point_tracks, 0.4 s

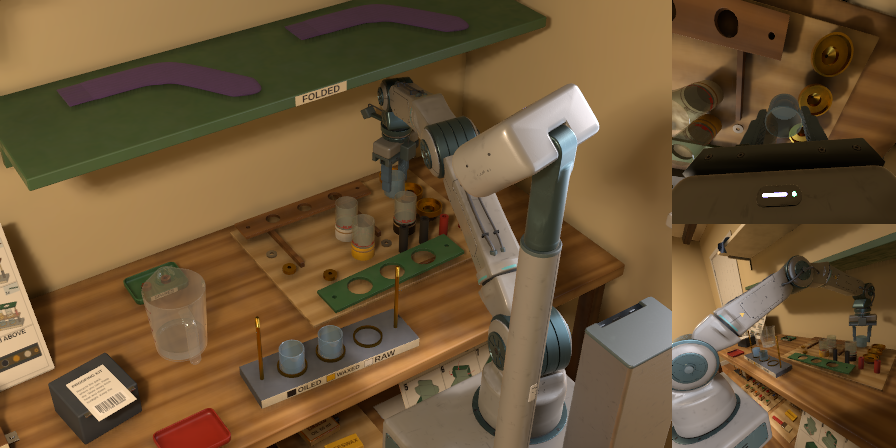R 134 -99 2190, 1 80 60, 65 -46 60, 47. Base. Camera 1328, -1 -80 -60
0: (395.2, 134.6, 2.117)
1: (384.5, 186.1, 2.169)
2: (402.6, 173.2, 2.210)
base: (0.000, 0.000, 0.000)

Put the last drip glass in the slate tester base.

0: (434.6, 131.4, 2.069)
1: (424.4, 183.9, 2.122)
2: (439.4, 171.0, 2.162)
base: (0.000, 0.000, -0.001)
